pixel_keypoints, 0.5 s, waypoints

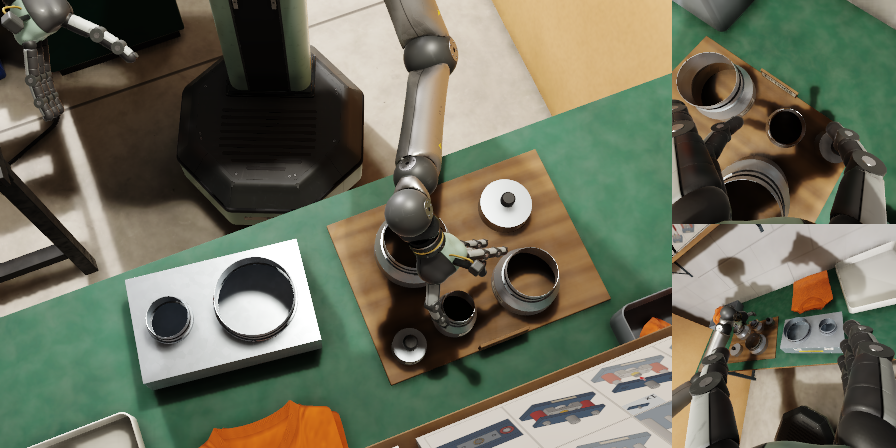R -369 -213 1291, 55 80 24, -83 51 21, 126, tips 0 -75 145, 23 74 147, 0 74 147, -23 74 147. L 225 124 1542, 46 61 65, -61 75 -26, 98, tips 0 60 146, 23 -103 129, 0 -55 147, -23 -103 129. Base. Camera 1642, -1 -33 -94

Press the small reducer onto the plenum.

R202183500291245500216325500 L598544503608634505639573501t500490500i500501501m500520499r500501501 B500500500
